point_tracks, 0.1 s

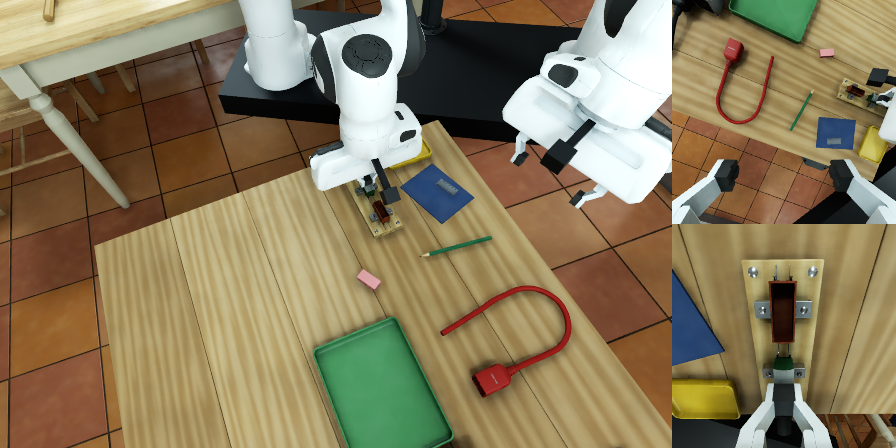R 58 -85 847, 6 52 86, -92 35 -15, 0. L 290 -65 611, -30 68 67, -70 -63 33, 80. Camera 737, -6 -51 -86
0: (365.9, 134.3, 0.744)
1: (370.5, 176.1, 0.848)
2: (360.8, 179.7, 0.845)
10: (611.3, 98.8, 0.530)
11: (517.9, 154.0, 0.627)
12: (581.3, 198.0, 0.594)

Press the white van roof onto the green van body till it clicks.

0: (365.7, 134.2, 0.745)
1: (370.5, 176.0, 0.850)
2: (360.7, 179.6, 0.846)
10: (611.1, 98.7, 0.531)
11: (517.8, 153.9, 0.627)
12: (581.1, 197.9, 0.594)
